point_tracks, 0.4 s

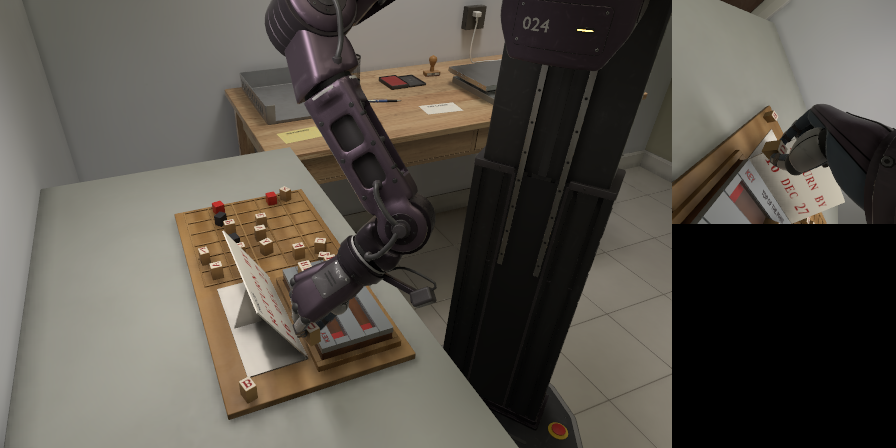R -32 138 681, -20 59 78, -86 28 -43, 4, tips 13 28 104, 13 51 105, 6 38 52, -9 35 47, -18 35 42. Base. Camera 591, 0 -83 -56
0: (328.2, 281.6, 0.587)
1: (318.5, 323.5, 0.686)
2: (302.9, 330.0, 0.676)
3: (0.013, 0.028, 0.104)
4: (0.013, 0.051, 0.105)
5: (0.006, 0.038, 0.052)
6: (-0.009, 0.035, 0.047)
7: (-0.018, 0.035, 0.042)
base: (0.000, 0.000, 0.000)

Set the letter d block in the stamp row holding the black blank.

0: (368.6, 242.2, 0.653)
1: (338.2, 294.1, 0.737)
2: (333.1, 303.0, 0.721)
3: (0.014, 0.045, 0.098)
4: (0.016, 0.035, 0.099)
6: (-0.009, 0.035, 0.048)
